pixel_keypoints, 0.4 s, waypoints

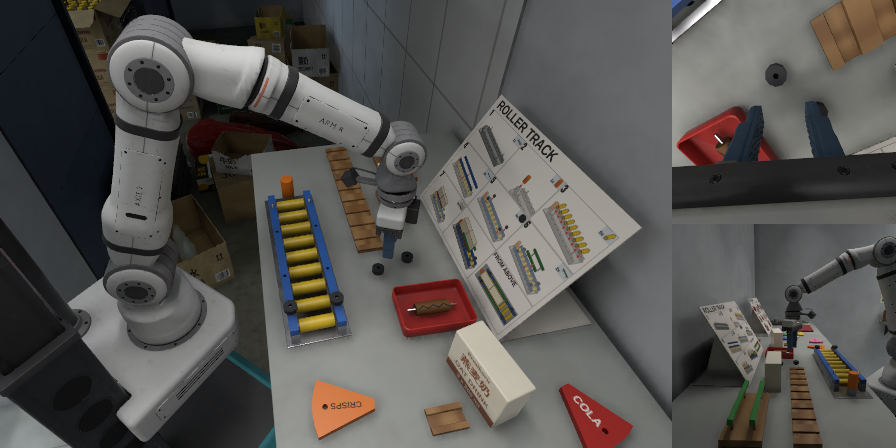R 108 40 822, 1 72 69, 26 -67 70, 38. Base. Camera 683, -1 -72 -69

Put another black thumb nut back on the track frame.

R577465559577544556565517553 B500500500
